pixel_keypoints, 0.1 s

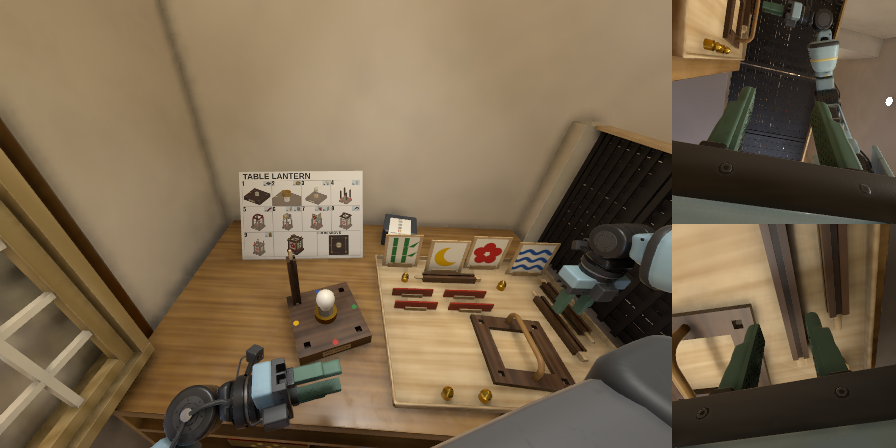R 572 206 616, 0 83 56, 100 2 -3, 38. L -4 255 416, 97 -14 19, 0 -82 -57, 52. Base. Camera 1454, 0 -82 -57

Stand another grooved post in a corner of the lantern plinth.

R761572502721624502745625501 L423755500 B500500500
